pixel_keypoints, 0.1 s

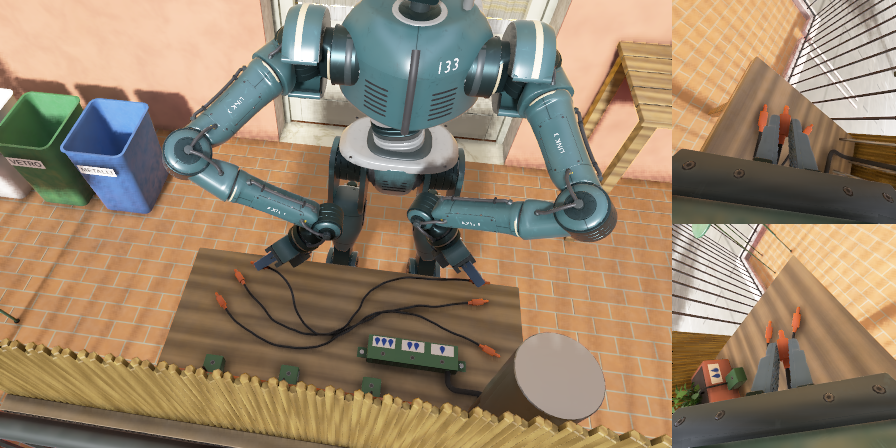R -165 88 1096, -72 44 54, 44 -32 84, 13. L 312 120 1074, 61 71 35, 5 41 -91, 13. Base. Camera 1043, 0 -58 -82

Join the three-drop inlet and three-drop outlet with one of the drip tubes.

R475525488438573482443570474 L603519493628589490625584480 B500500500
